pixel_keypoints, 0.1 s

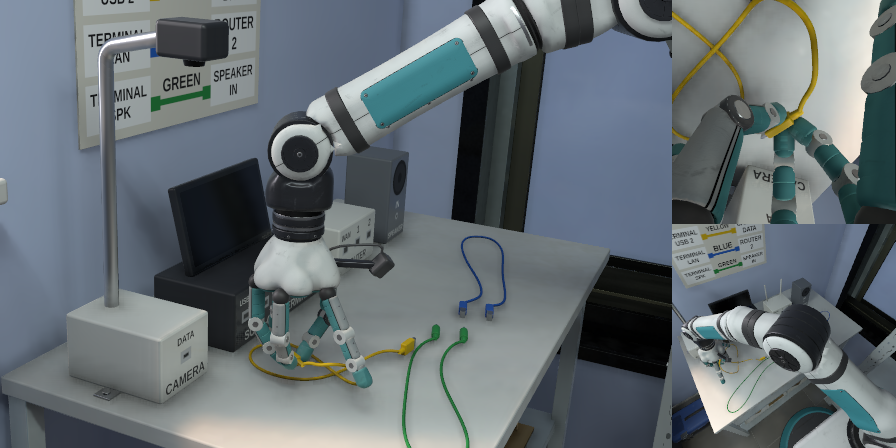R -50 155 1049, -5 96 29, -82 13 -55, 7, tips 0 -11 146, 97 -32 142, 7 9 146, -7 10 145, -94 -30 144. Camera 1376, 5 -95 -30

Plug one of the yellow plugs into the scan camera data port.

R467511541472650531457653537t500505497i502499498m497496498r503496497l500500500
